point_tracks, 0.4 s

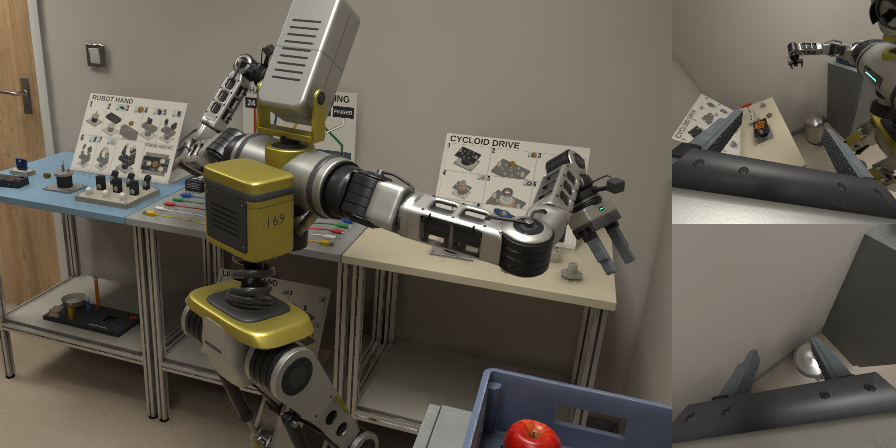R 548 74 1285, 44 88 -17, -71 23 -66, 71. L -82 -333 1750, 79 47 -40, -62 62 -49, 110. Base. Camera 704, 3 -94 -35
0: (586.7, 206.7, 1.305)
1: (627.7, 255.1, 1.315)
2: (607.5, 267.6, 1.255)
10: (270.0, 79.2, 1.798)
11: (287.9, 109.9, 1.719)
12: (319.5, 84.1, 1.782)
base: (0.000, 0.000, 0.000)

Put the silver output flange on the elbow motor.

0: (586.2, 206.5, 1.306)
1: (627.1, 254.8, 1.316)
2: (607.0, 267.3, 1.256)
10: (269.7, 79.3, 1.799)
11: (287.5, 109.9, 1.719)
12: (319.1, 84.2, 1.782)
base: (0.065, 0.007, 0.210)
